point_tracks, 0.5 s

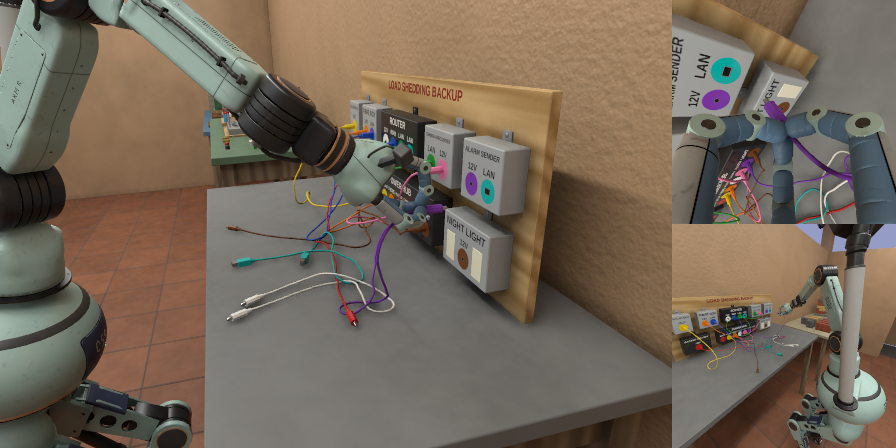R 126 -21 670, 79 45 41, -55 82 17, 2, tips 0 -6 130, 10 4 133, -9 4 133. Base. Camera 424, -4 -93 -35
0: (358.2, 167.1, 0.621)
1: (426.1, 202.5, 0.669)
2: (417.4, 214.8, 0.672)
3: (0.000, -0.006, 0.130)
4: (0.010, 0.004, 0.133)
5: (-0.009, 0.004, 0.133)
base: (0.000, 0.000, 0.000)

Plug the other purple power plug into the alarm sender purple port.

0: (376.6, 147.4, 0.688)
1: (438.7, 178.2, 0.734)
2: (431.7, 189.2, 0.738)
3: (0.000, -0.002, 0.128)
4: (-0.001, -0.001, 0.125)
5: (0.002, -0.001, 0.125)
